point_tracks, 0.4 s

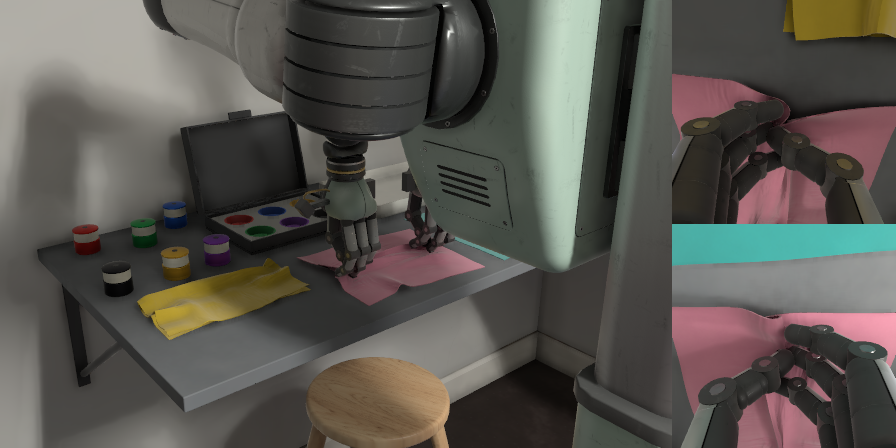R 157 28 1216, 0 93 36, 60 28 -75, 0, tips 0 0 141, 23 10 143, 0 10 149, -23 -9 141. L 18 64 1126, 2 93 36, -60 -28 75, 0, tips 0 -5 139, 23 -10 143, 0 -14 149, -23 -1 142. Base. Camera 479, -1 -94 -35
0: (429.1, 172.7, 1.173)
1: (422.0, 237.6, 1.224)
2: (430.0, 241.0, 1.209)
3: (0.000, 0.000, 0.141)
4: (0.023, 0.010, 0.143)
5: (0.000, 0.010, 0.149)
6: (-0.023, -0.009, 0.141)
10: (345.3, 191.7, 1.083)
11: (342.5, 260.8, 1.134)
12: (350.2, 264.8, 1.119)
13: (0.000, -0.005, 0.139)
14: (0.023, -0.010, 0.143)
15: (0.000, -0.014, 0.149)
16: (-0.023, -0.001, 0.142)
base: (0.000, 0.000, 0.000)

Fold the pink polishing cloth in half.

0: (429.7, 174.8, 1.174)
1: (419.8, 238.4, 1.229)
2: (434.2, 244.5, 1.202)
3: (0.000, -0.021, 0.146)
4: (0.023, 0.031, 0.147)
5: (0.000, 0.026, 0.149)
6: (-0.023, 0.026, 0.149)
10: (344.7, 194.0, 1.084)
11: (338.5, 261.2, 1.142)
12: (354.2, 269.2, 1.111)
13: (0.000, 0.026, 0.146)
14: (0.023, -0.030, 0.147)
15: (0.000, -0.028, 0.148)
16: (-0.023, -0.028, 0.148)
